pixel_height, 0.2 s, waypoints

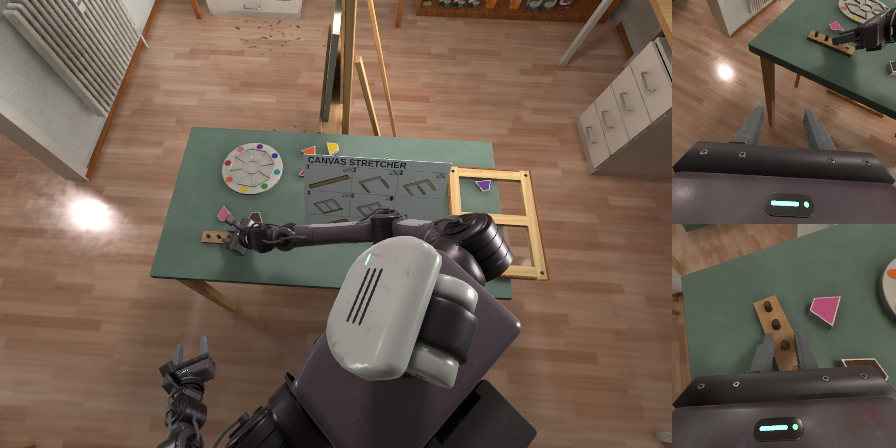R -353 1056 418, -70 65 30, 39 0 92, 26. L -382 971 72, -30 61 73, 93 0 38, 52. Base. Camera 1089, 0 92 40, 100 0 0

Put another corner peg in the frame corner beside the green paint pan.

R227235033500500501474 L191344118 B500500500
